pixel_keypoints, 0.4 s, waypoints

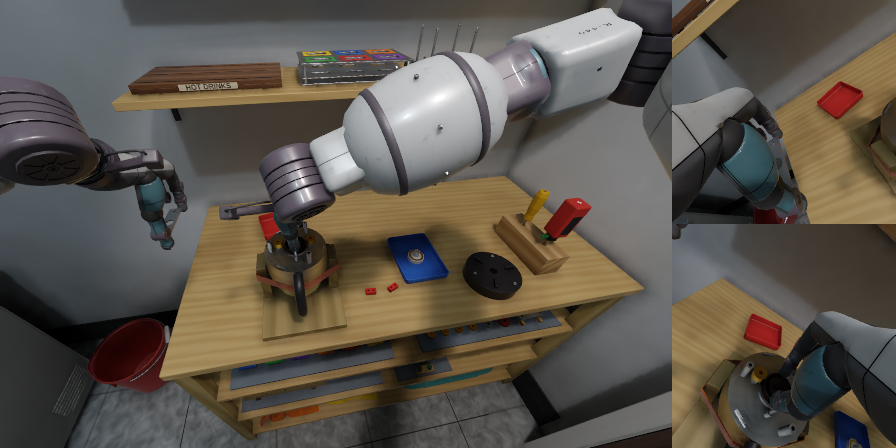R -94 28 578, -1 71 70, -18 -69 70, 12, tips 21 35 154, 23 81 155, 9 54 93. L -318 -8 510, -1 74 67, 18 66 -73, 60, tips 22 -3 153, 21 -110 155, 8 -55 79. Base. Head -10 42. Camera 615, 0 -74 -67

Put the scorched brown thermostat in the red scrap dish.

R451455501458524505457512497t500505500i500496500m500500500 L309411499333509510343477489t500477500i501521500m500499500 B500500500 E499500
